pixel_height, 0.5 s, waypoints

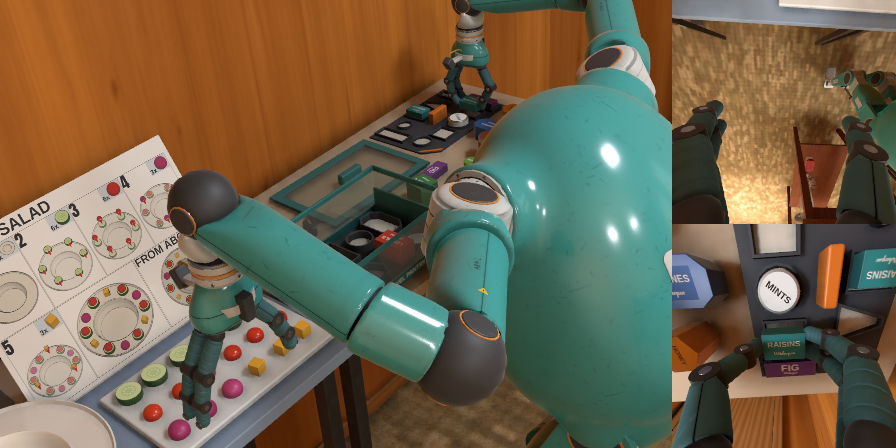R 199 918 1850, -1 100 1, -73 -2 68, 41, tips 0 -29 145, 12 29 147, -12 29 146. L -190 706 777, 1 100 0, 67 0 74, 126, tips 0 75 145, 12 -74 147, -12 -74 147. Base. Camera 960, -6 55 83, 99 12 0

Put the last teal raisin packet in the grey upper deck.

R469101035498499500485t500514496i500489498m500489497 L243373254 B500500500
